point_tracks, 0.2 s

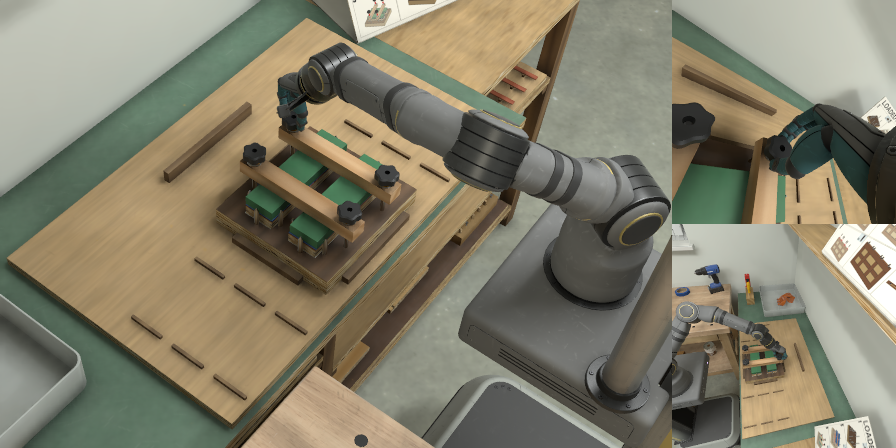R -73 -174 1661, -7 64 76, -45 -70 55, 27, tips 6 19 104, 14 58 105, 4 61 105. Base. Camera 1326, 6 -63 -78
0: (293.4, 61.7, 1.570)
1: (297.0, 126.7, 1.648)
2: (284.9, 108.2, 1.675)
3: (0.006, 0.019, 0.104)
4: (0.014, 0.058, 0.105)
5: (0.004, 0.061, 0.105)
base: (0.000, 0.000, 0.000)

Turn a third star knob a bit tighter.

0: (293.9, 62.7, 1.568)
1: (291.3, 123.8, 1.652)
2: (292.1, 111.0, 1.670)
3: (0.017, 0.055, 0.088)
4: (0.016, 0.033, 0.095)
5: (0.004, 0.045, 0.100)
